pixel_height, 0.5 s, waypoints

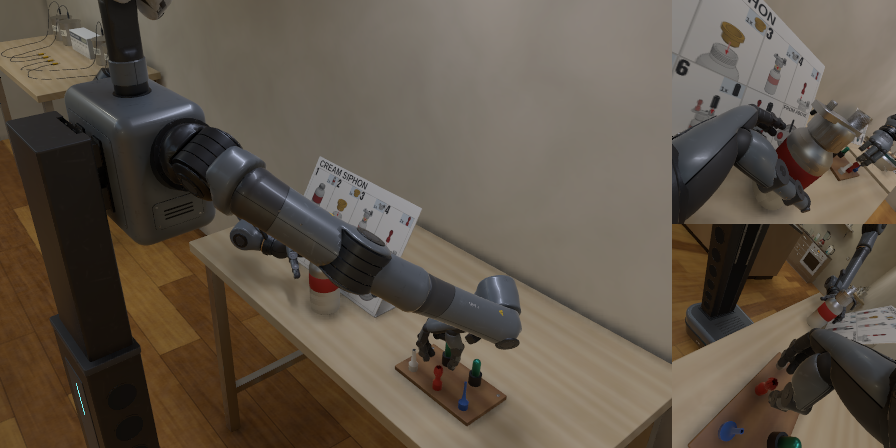R 210 916 1052, 1 100 1, -79 1 61, 38, tips 17 20 124, 26 74 125, 6 73 125, -13 40 67. L -61 909 1396, 51 29 -81, -84 0 -54, 96, tips 17 12 122, 29 -104 124, 6 -106 125, -18 -105 121. Base. Camera 1010, -1 49 87, 100 1 0

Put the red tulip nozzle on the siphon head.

R437367067500500500487t500509499i500495499m500494499r500500499 L325278092500500500500t500499500i500500501m500500500r500500500 B500500500
